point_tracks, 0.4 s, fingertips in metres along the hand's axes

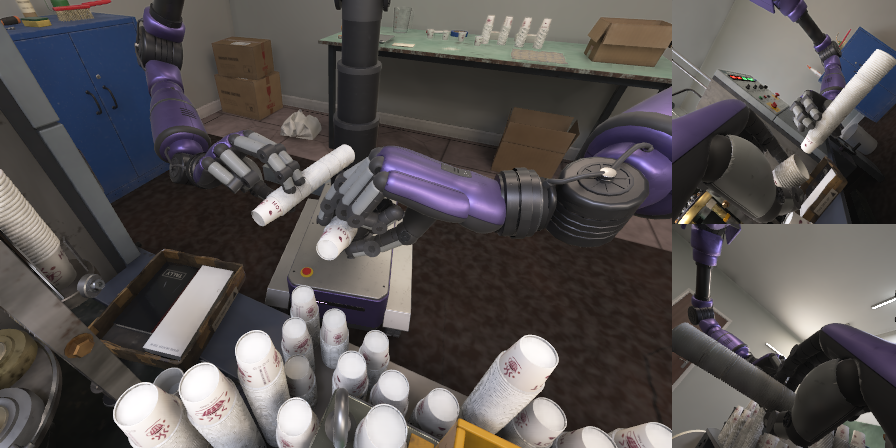R -103 -68 653, 78 59 -19, 23 -57 -79, 46, tips 27 46 218, 41 118 219, 11 118 219, -17 75 98, -39 73 89. L 12 13 521, -69 54 49, 66 74 12, 26, tips 26 -46 218, 27 -120 219, 12 -77 115, -18 -72 103, -38 -72 93. Camera 1154, 1 -75 -66
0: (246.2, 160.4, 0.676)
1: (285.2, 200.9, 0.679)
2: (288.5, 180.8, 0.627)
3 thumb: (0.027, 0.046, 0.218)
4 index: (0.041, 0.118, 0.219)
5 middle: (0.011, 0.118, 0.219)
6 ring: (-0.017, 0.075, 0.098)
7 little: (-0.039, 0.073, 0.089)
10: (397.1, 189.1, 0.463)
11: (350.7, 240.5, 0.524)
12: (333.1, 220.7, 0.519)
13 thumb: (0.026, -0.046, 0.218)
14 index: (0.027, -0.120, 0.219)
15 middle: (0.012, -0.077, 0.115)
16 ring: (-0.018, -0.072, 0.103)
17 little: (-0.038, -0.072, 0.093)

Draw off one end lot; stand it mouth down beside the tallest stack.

0: (220.0, 178.2, 0.654)
1: (248.7, 226.9, 0.645)
2: (247.0, 215.8, 0.600)
3 thumb: (0.028, 0.054, 0.216)
4 index: (0.041, 0.115, 0.219)
5 middle: (0.011, 0.115, 0.218)
6 ring: (-0.018, 0.075, 0.098)
7 little: (-0.038, 0.072, 0.089)
10: (443.6, 202.9, 0.461)
11: (392.2, 259.5, 0.500)
12: (379.1, 245.8, 0.501)
13 thumb: (0.027, -0.050, 0.217)
14 index: (0.027, -0.116, 0.219)
16 ring: (-0.018, -0.073, 0.102)
17 little: (-0.037, -0.071, 0.093)
